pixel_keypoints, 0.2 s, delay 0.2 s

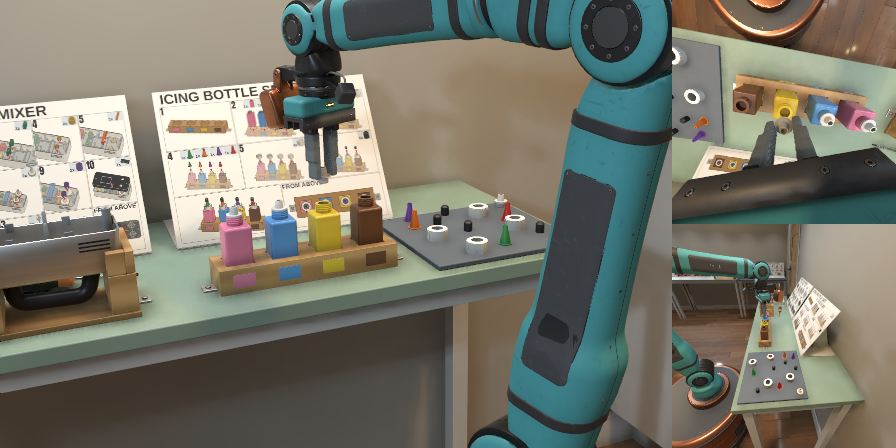R -21 -87 1356, 5 95 31, -73 24 -64, 23. Camera 506, -4 -95 -31

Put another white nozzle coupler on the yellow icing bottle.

R482324504491432498481436509
